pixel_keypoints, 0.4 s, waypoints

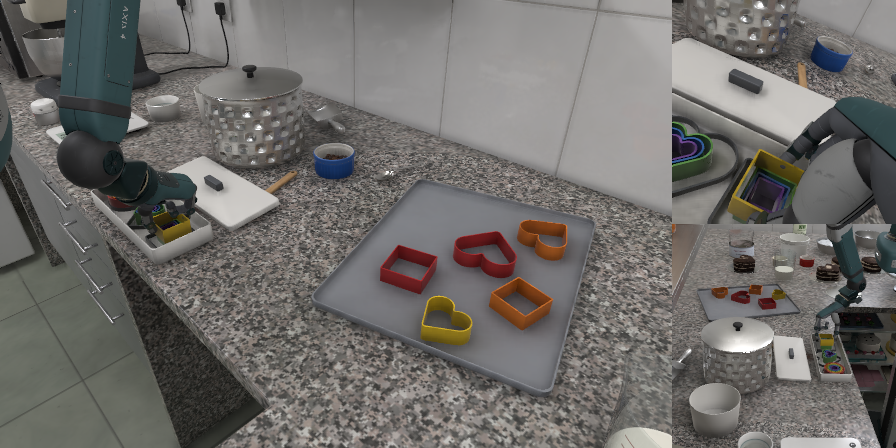R -287 -7 834, -25 62 75, 75 -37 55, 30, tips 15 15 124, 15 76 125, 6 43 68. Base. Camera 498, -3 -83 -56

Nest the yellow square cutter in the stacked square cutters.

R337436514327511518346500508t501504500i500495500m500500501
